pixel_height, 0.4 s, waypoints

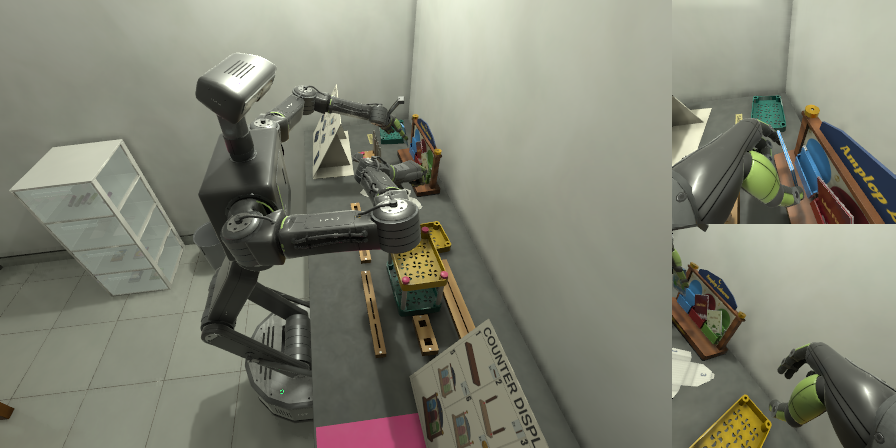R 188 676 855, 35 91 20, 80 -41 44, 39, tips 15 20 124, 23 74 125, 7 74 125, -10 40 66, -21 39 59. L 235 764 1348, 62 78 3, 11 -4 -99, 47, tips 15 -5 124, 15 -89 125, 6 -44 65, -10 -42 57, -22 -41 52. Base. Camera 925, -6 69 72, 100 8 0

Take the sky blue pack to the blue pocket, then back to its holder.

R411185250500500500501t500500500m500500500r500500499l500500499 L403114247500500500485t500491500i501509500m500500500r500500500l500500500 B500500500
